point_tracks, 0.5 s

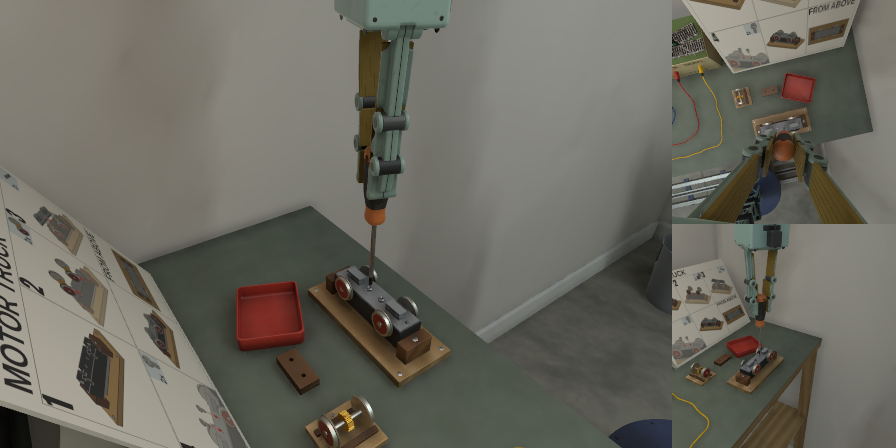R 47 -63 544, -1 85 53, -23 -51 83, 32. Camera 477, 0 -84 -54
0: (382.3, 63.8, 0.481)
1: (382.5, 178.9, 0.523)
2: (369.0, 160.4, 0.566)

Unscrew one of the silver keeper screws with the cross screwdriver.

0: (381.7, 72.8, 0.485)
1: (380.8, 184.2, 0.532)
2: (369.8, 168.4, 0.567)
